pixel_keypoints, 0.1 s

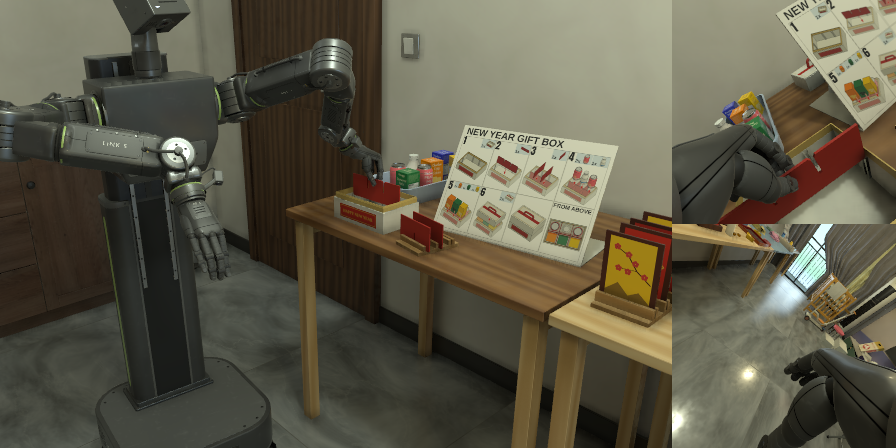R -224 71 1146, 2 94 35, 57 28 -77, 81, tips 13 -10 103, 18 89 104, 3 90 105, -11 90 102, -24 88 86. L 111 -120 1787, 20 96 22, -78 29 -56, 0, tips 13 -34 105, 19 -46 105, 5 -45 105, -8 -35 47, -18 -35 43. Base. Camera 1386, -2 -94 -35

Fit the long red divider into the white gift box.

R371464500 L530375500534438499541434501t501488496i499506498m500507497r500501501l500500500 B500500500
